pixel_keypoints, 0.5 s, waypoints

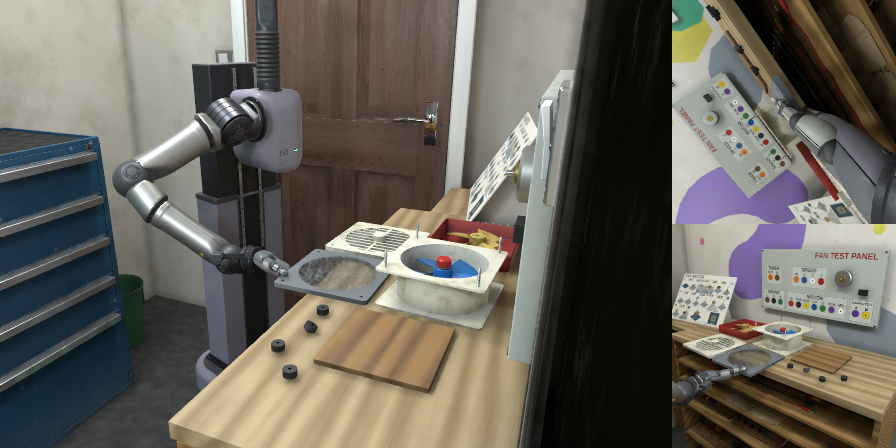R -87 50 1097, 60 -62 -50, 63 75 -17, 31, tips 58 74 73, 27 112 89, 5 121 94, -18 114 90. Base. Camera 463, 0 -94 -33

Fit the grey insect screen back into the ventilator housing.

R429580501454525495462540500t498502499i498487506m500488507r501490506
